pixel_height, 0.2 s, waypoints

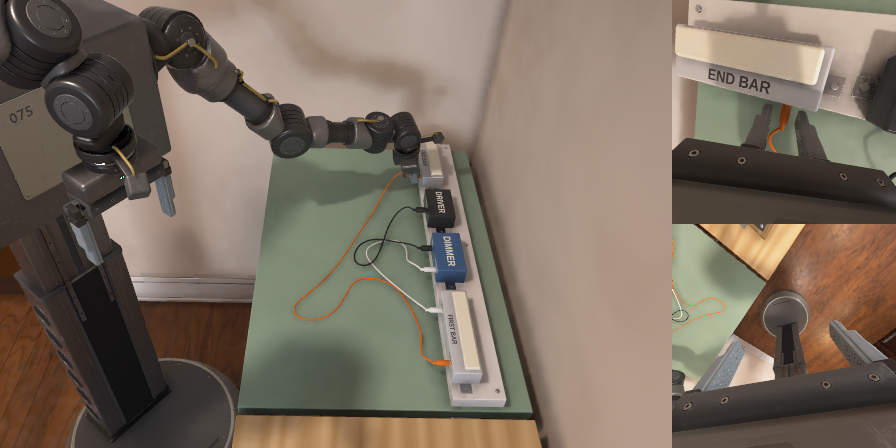R -265 559 570, 0 100 0, -63 0 -78, 110. L 245 1052 1317, 26 92 30, -1 32 -95, 30. Base. Camera 1107, 1 69 72, 100 -2 0

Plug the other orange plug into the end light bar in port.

R132229548 L411159095499499500550 B500500500
